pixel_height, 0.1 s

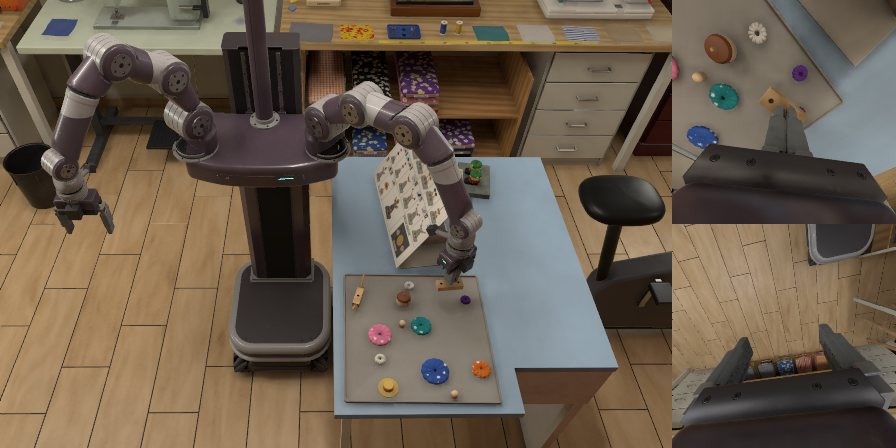R -626 1126 976, 0 100 0, 100 0 1, 94. L 336 1264 925, 1 100 0, 81 -1 58, 5. Base. Camera 1374, 1 75 66, 100 -1 0

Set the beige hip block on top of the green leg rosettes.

R089226248 L461259154500489500495 B500500500
